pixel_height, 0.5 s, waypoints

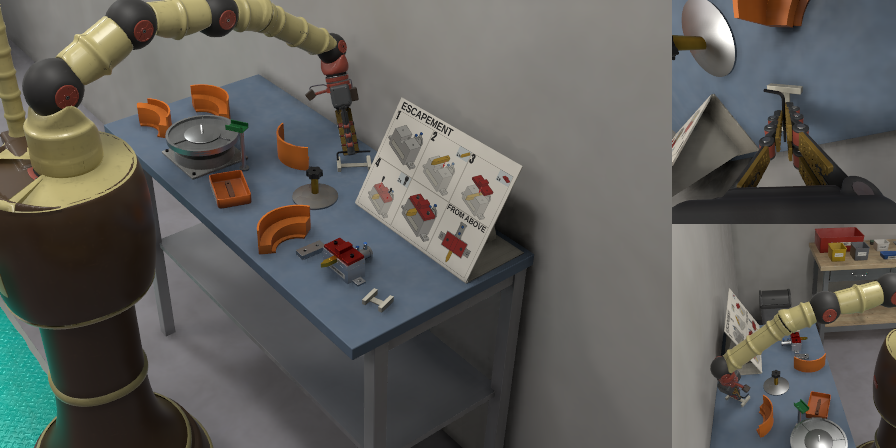R 21 1331 2243, 18 91 -37, -6 38 92, 4. Base. Camera 1380, -1 58 82, 100 1 0

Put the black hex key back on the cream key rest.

R350152031500500500496 B500501500
